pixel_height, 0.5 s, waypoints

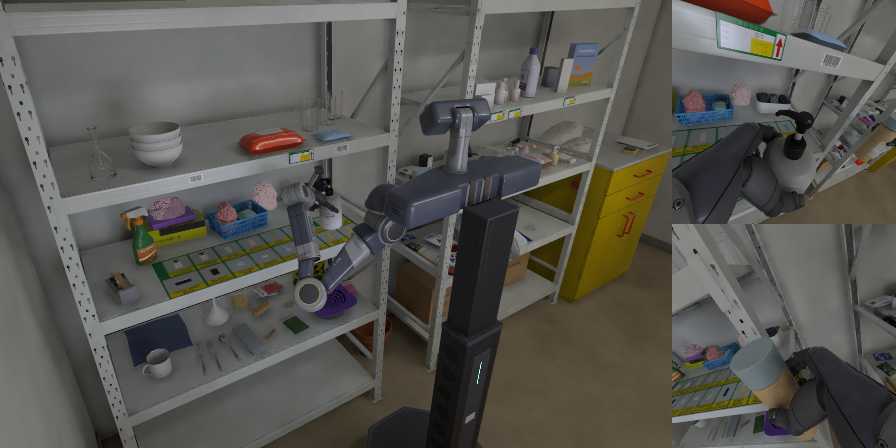R 335 731 1675, -82 50 -27, -32 0 95, 46, tips 15 18 124, 23 79 125, 6 79 125, -10 43 56, -22 42 51. L -20 681 1420, 69 64 34, 44 0 -90, 69, tips 16 -5 124, 23 -89 125, 6 -90 126, -10 -43 56, -22 -42 51. Base. Camera 942, 0 47 88, 100 0 0

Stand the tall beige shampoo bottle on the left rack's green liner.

R419188212500500500485t506546481i498475494m499477493r500499500l500500500 L329204263500500500485t505450486i498526497m499526496r500500500l500500500 B492615501
